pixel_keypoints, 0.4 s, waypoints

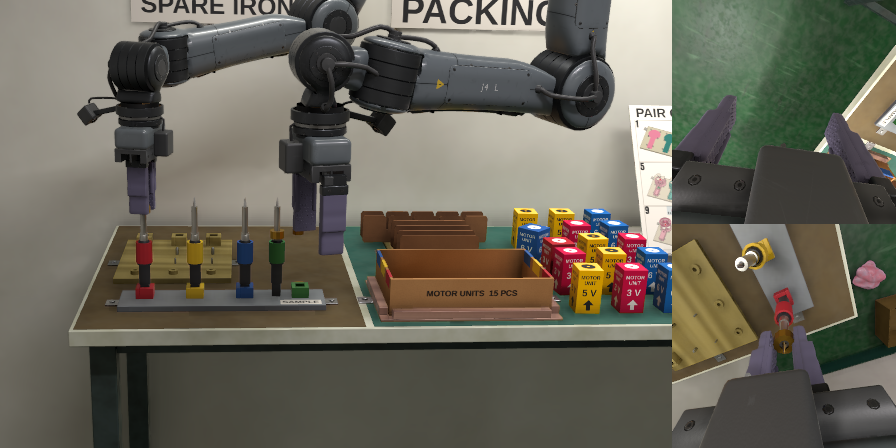R -295 -31 1446, -3 96 27, -13 27 -95, 20. L -23 10 1159, -3 96 27, -33 -26 91, 94. Base. Camera 528, 3 -96 -27

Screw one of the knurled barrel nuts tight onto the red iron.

R305364502311475500304484504 L482366500 B500500500
